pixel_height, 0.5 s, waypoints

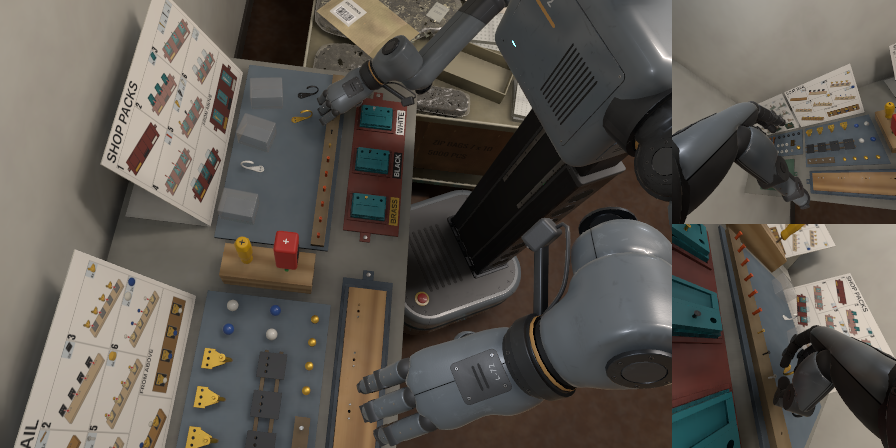R 49 1061 691, -31 93 21, -81 -14 -57, 5, tips 17 31 108, 25 61 109, 6 44 75, -13 40 66. L 120 540 43, 0 100 0, 94 0 34, 96, tips 17 13 122, 29 -106 123, 6 -107 125, -18 -107 121. Base. Camera 1097, 5 93 36, 100 -6 0

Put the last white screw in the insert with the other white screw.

R330117014t500500500i500499500m500500500r500500500 L423376557 B500500500
